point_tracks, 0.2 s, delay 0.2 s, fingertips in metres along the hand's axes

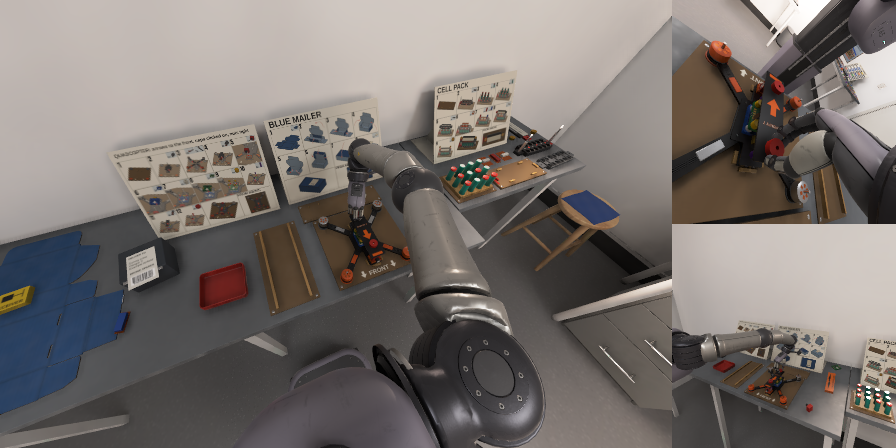R 72 -32 742, 0 57 82, -13 81 -57, 18, tips 12 21 104, 20 52 106, 6 53 105, -8 34 52. Base. Head -22 55. Camera 665, 0 -57 -82
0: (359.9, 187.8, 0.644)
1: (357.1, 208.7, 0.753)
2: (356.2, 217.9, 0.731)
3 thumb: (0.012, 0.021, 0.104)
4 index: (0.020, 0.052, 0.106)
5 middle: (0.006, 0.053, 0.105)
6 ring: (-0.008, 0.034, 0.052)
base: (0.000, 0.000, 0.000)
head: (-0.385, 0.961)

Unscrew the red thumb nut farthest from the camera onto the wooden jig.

0: (360.2, 187.7, 0.643)
1: (354.1, 211.4, 0.745)
2: (359.7, 215.0, 0.737)
3 thumb: (0.013, 0.034, 0.101)
4 index: (0.018, 0.044, 0.103)
5 middle: (0.005, 0.047, 0.103)
6 ring: (-0.008, 0.034, 0.049)
